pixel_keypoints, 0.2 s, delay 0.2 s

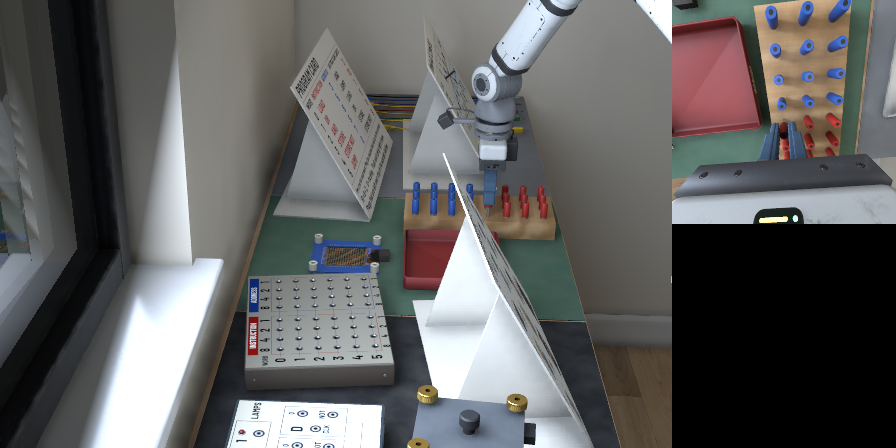R 284 -52 1981, 0 90 43, 11 -43 90, 12. Base. Camera 880, 0 -90 -43

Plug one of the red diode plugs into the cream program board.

R646323474642419477642413472
